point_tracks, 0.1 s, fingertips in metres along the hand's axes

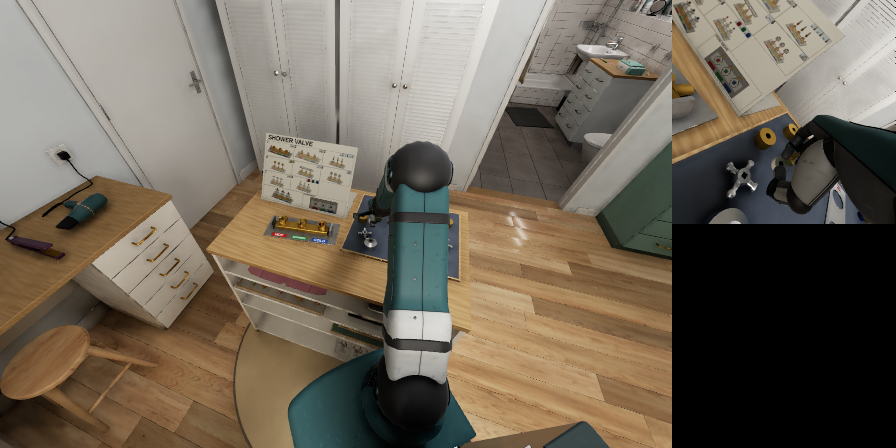R 142 -12 996, 2 65 76, 4 -76 65, 6, tips 18 32 107, 18 60 108, 6 45 64. Base. Head -21 46. Camera 774, -1 -70 -71
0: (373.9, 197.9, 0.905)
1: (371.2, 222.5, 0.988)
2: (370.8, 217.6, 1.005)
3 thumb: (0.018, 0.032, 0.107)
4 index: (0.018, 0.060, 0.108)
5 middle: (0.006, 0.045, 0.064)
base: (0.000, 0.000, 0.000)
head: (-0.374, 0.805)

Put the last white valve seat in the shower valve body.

0: (354.3, 196.9, 0.903)
1: (353.2, 221.2, 0.987)
2: (352.6, 217.5, 1.000)
3 thumb: (0.018, 0.035, 0.105)
4 index: (0.019, 0.054, 0.106)
